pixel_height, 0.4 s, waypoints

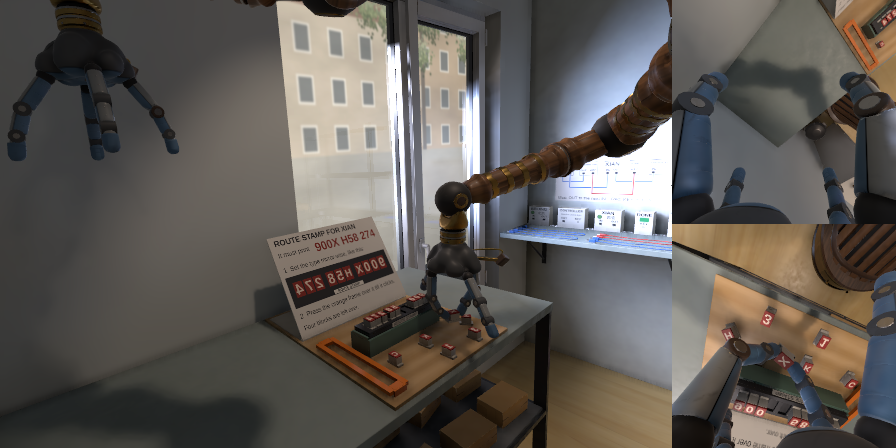R 264 392 822, -1 100 3, -96 0 -28, 23, tips 0 -22 179, 142 0 161, 0 21 179, -140 0 162. L -393 -51 607, 0 100 0, 78 0 62, 195, tips 0 110 179, 110 0 179, 0 -110 179, -110 0 179. Base. Camera 483, -1 18 98, 100 8 0

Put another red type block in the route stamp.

R434298111499421499485t500501499i497500502m500497499r501500501 L102147534500500500500 B500500500
